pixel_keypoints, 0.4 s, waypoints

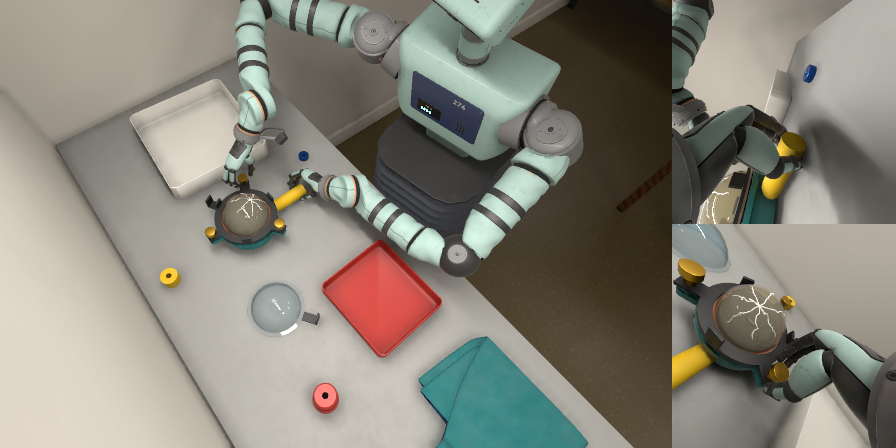R -239 -119 1078, 1 47 88, -70 63 -34, 33, tips 13 17 105, 18 63 106, 4 62 106. L -102 -90 1141, -53 42 73, 57 82 -5, 25, tips 12 -19 104, 17 -57 105, 2 -57 105. Base. Camera 979, 1 -48 -88

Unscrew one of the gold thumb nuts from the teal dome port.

R397386498415429491397431505t500499500i500500500m499500499 L484416499465457500458442499t509448463i500538477m502522489 B500500500
